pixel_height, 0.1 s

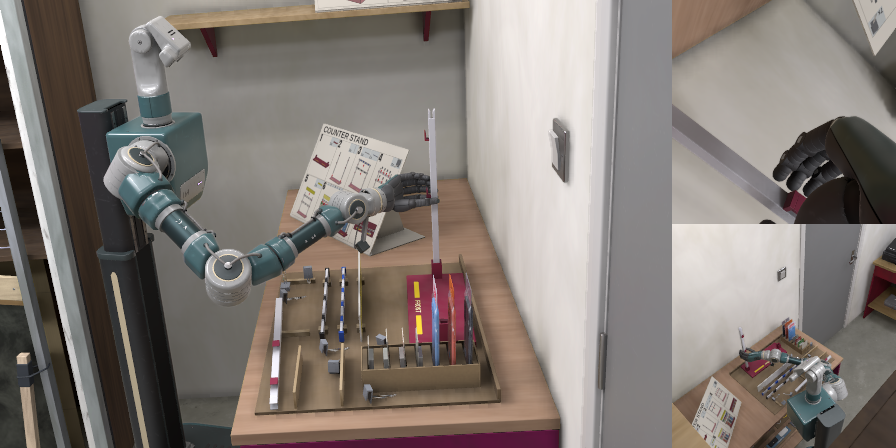R 177 676 1864, 100 2 -5, 5 8 100, 33, tips 15 22 124, 21 71 125, 4 71 125, -13 72 121, -27 73 109. Base. Camera 903, -3 36 93, 100 8 0

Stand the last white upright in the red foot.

R426197229500500501501t500500500i500499500m500499500r500499500l500499501 B500500500
